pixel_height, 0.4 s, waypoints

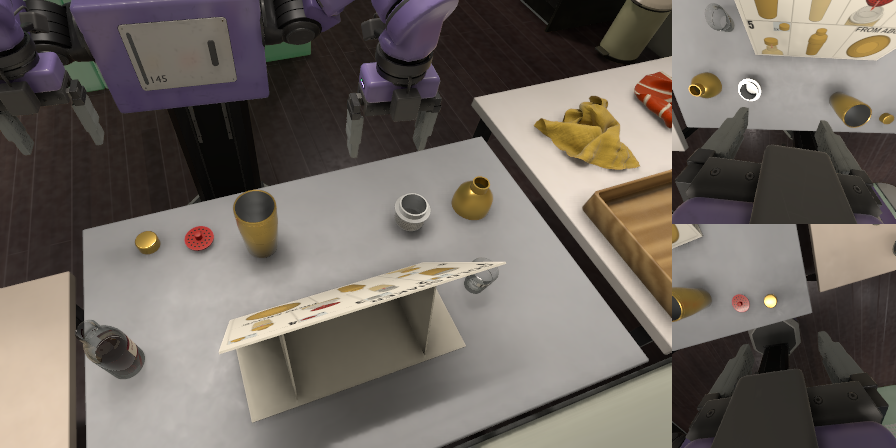R -393 464 460, 2 100 -4, -97 1 -24, 90. L 96 448 456, -1 100 -3, -98 -1 -19, 94. Base. Camera 738, 4 83 56, 100 -4 0

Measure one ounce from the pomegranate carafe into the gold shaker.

R072207204458485480501 L442175241467527508486 B500500500
